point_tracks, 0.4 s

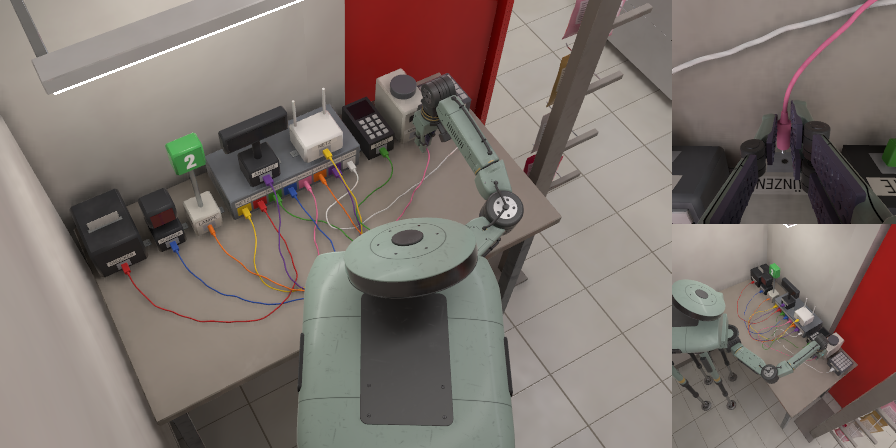R 255 -236 2199, -4 44 89, -87 42 -25, 11. Base. Camera 1771, -1 -54 -84
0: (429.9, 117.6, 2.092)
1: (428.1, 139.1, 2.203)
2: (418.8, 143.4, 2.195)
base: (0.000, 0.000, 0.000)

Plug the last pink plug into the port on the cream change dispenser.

0: (428.4, 115.6, 2.095)
1: (424.8, 137.9, 2.205)
2: (419.0, 140.7, 2.200)
